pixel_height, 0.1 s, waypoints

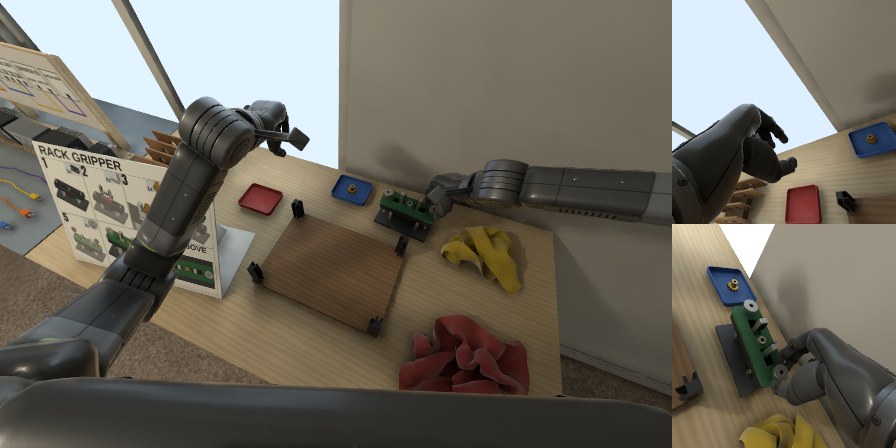R 248 524 401, 1 100 0, -17 1 98, 20, tips 16 29 124, 24 64 126, 7 63 125, -9 40 62, -21 39 56. L -112 366 457, 8 93 35, -14 36 -92, 13, tips 15 -27 124, 15 -66 125, 6 -44 74, -10 -40 66, -21 -39 60. Base. Head 2 55. Camera 623, 0 83 56, 100 0 0

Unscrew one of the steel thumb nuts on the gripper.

R434208099501566500505t500498500i500502500m500503500r500500500l500500500 L283142257501500499500t500500500i500499500m500500499l500500500 B500500500 E499498
